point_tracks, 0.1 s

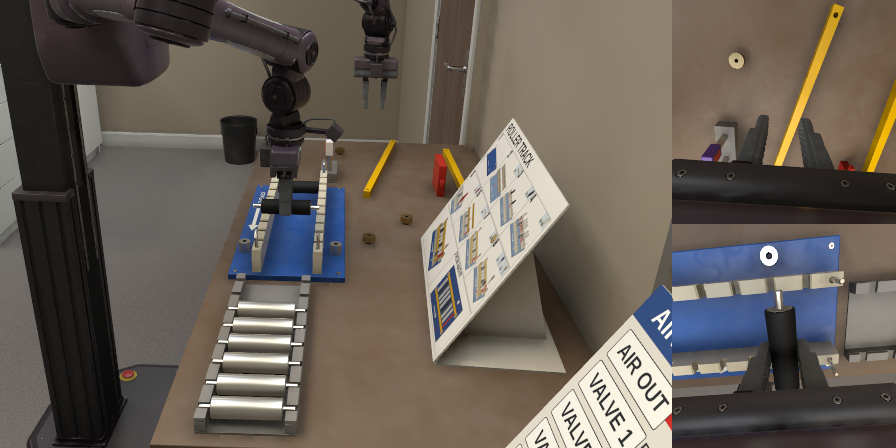R -92 -35 1203, -3 91 41, -1 41 -91, 27. L 100 -317 1727, -3 91 41, 100 3 0, 32. Base. Camera 573, 3 -91 -42
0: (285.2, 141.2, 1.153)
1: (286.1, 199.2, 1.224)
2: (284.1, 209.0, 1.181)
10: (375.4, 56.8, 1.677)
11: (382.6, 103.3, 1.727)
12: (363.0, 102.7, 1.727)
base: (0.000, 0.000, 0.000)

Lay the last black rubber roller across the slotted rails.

0: (289.3, 140.2, 1.204)
1: (289.6, 198.3, 1.264)
2: (288.8, 202.3, 1.246)
10: (375.4, 57.2, 1.678)
11: (382.6, 103.7, 1.727)
12: (362.9, 103.0, 1.727)
